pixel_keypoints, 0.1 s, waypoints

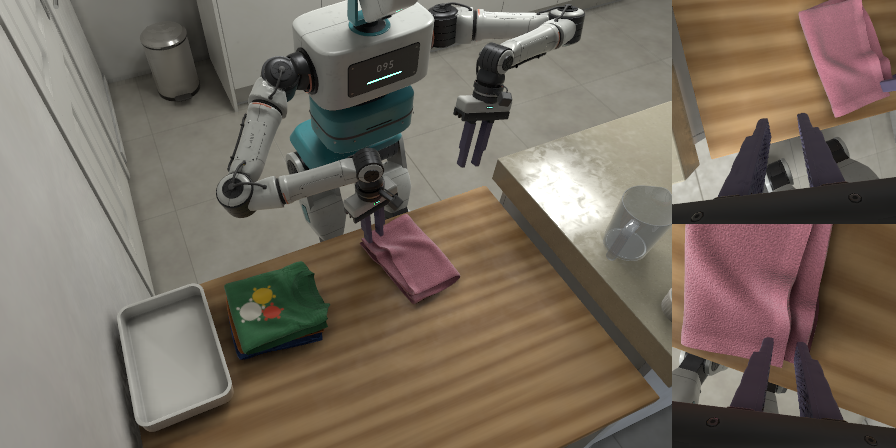R 99 26 1394, 10 61 79, -82 50 -28, 25. L 337 -160 1355, -10 84 54, -93 11 -35, 31. Base. Camera 1952, -2 -63 -78

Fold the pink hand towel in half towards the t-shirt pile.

R534474511543511510530524511 L643338500623406501638404499 B501500500
